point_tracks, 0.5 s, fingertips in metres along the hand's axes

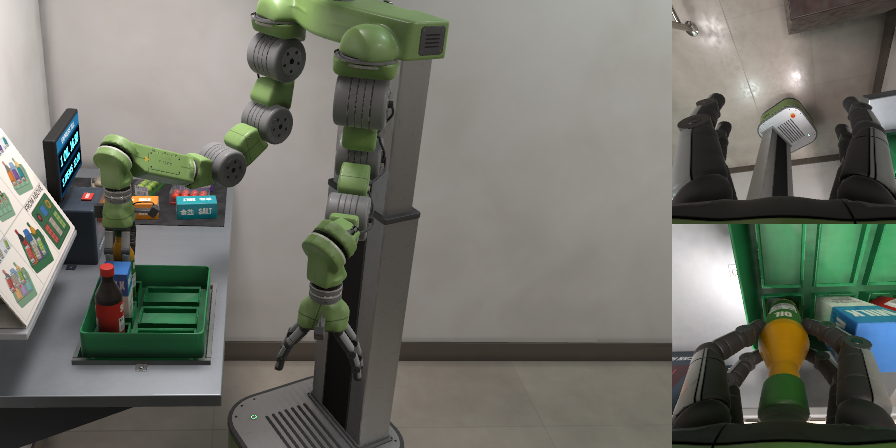R -500 77 1700, -8 90 44, 10 44 -89, 38, tips 19 -27 146, 18 26 146, -18 26 146, -18 -27 146. L -31 265 1381, -8 90 44, -99 -12 7, 126, tips 18 74 147, 18 -74 147, -18 -74 147, -18 74 147. Base. Camera 968, 8 -90 -44
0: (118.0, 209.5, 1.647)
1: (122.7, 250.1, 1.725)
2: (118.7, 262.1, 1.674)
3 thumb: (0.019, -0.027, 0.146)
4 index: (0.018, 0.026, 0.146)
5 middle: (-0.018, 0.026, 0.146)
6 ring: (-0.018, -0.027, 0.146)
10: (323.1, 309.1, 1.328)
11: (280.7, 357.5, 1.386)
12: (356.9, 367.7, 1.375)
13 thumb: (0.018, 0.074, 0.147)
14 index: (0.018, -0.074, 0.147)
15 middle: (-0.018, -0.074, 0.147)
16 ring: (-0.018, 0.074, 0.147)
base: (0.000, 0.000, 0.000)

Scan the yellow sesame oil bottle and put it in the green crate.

0: (118.3, 209.8, 1.648)
1: (123.0, 250.0, 1.728)
2: (118.9, 262.7, 1.673)
3 thumb: (0.019, -0.029, 0.146)
4 index: (0.018, 0.029, 0.146)
5 middle: (-0.018, 0.028, 0.146)
6 ring: (-0.018, -0.029, 0.146)
10: (323.0, 309.1, 1.328)
11: (280.7, 357.7, 1.386)
12: (356.9, 367.8, 1.375)
